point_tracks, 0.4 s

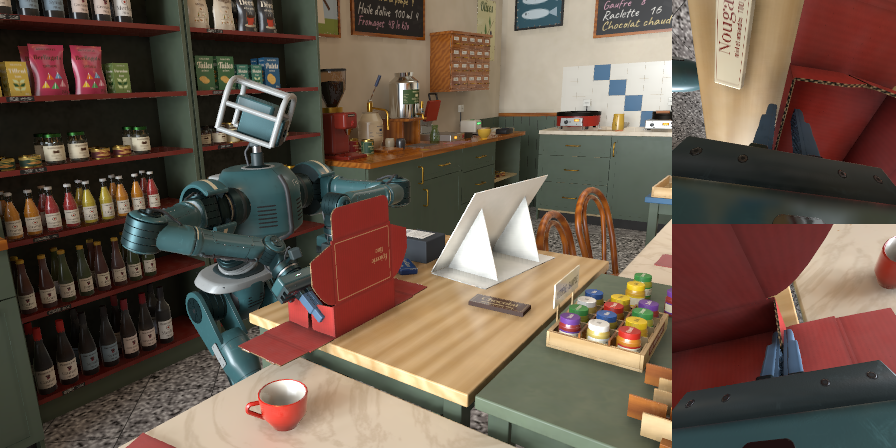R -34 210 1204, 61 70 -38, -68 20 -70, 2. L 6 152 1399, 2 97 25, 74 15 -66, 20. Base. Camera 544, -4 -97 -24
0: (290.3, 276.0, 1.251)
1: (323.5, 312.6, 1.212)
2: (316.7, 315.8, 1.197)
10: (336.0, 236.7, 1.368)
11: (342.7, 281.4, 1.385)
12: (331.5, 278.0, 1.412)
base: (0.000, 0.000, 0.000)

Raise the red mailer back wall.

0: (290.1, 279.0, 1.253)
1: (322.9, 316.0, 1.215)
2: (316.9, 318.8, 1.200)
10: (336.2, 228.5, 1.364)
11: (343.1, 273.5, 1.380)
12: (331.9, 270.3, 1.407)
